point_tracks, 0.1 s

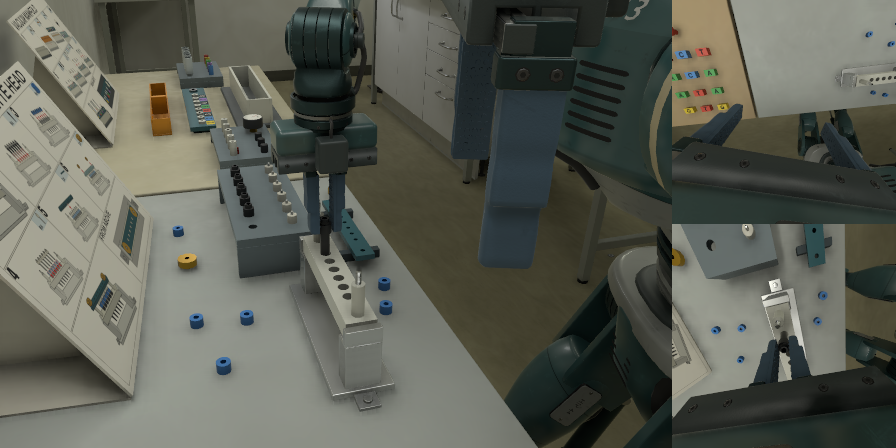R -13 -4 731, 0 89 45, 97 -12 23, 15. L 72 -22 300, 0 89 46, 7 -45 89, 110. Base. Camera 458, 0 -89 -46
0: (322.3, 121.3, 0.677)
1: (309.2, 221.6, 0.727)
2: (338.0, 218.0, 0.735)
10: (519.8, -103.9, 0.245)
11: (469.2, 133.3, 0.358)
12: (508.9, 242.1, 0.242)
base: (0.000, 0.000, 0.000)

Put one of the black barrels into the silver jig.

0: (322.5, 137.9, 0.686)
1: (315.6, 235.1, 0.738)
2: (331.9, 233.0, 0.742)
10: (519.8, -103.9, 0.245)
11: (469.2, 133.2, 0.358)
12: (509.1, 241.9, 0.242)
